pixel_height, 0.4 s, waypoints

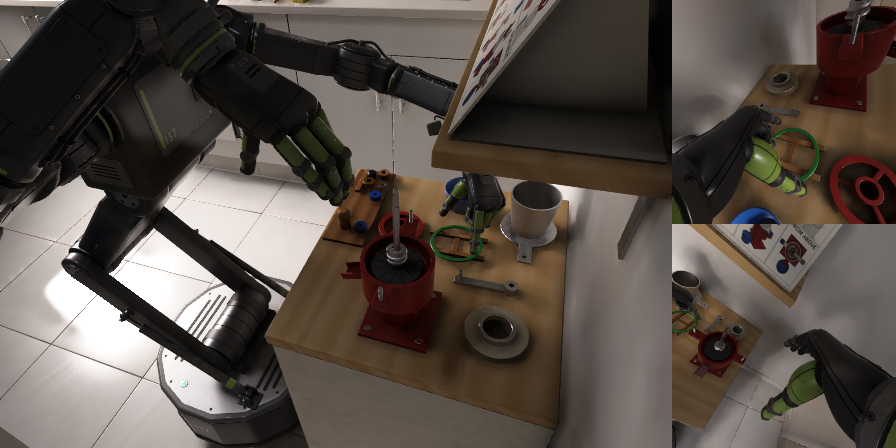R -76 293 404, 0 100 0, 93 0 -37, 96, tips 15 -12 123, 21 106 124, 4 106 125, -13 107 122, -28 104 102. L 176 643 652, -35 93 -12, -32 0 95, 72, tips 15 12 123, 15 -105 124, 6 -44 74, -10 -40 66, -21 -39 59. Base. Camera 686, -7 68 73, 99 10 0

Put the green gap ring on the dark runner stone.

R293172393 L457240015500500501500t500500500i500500500m500500500r500500500l500500500 B500500500
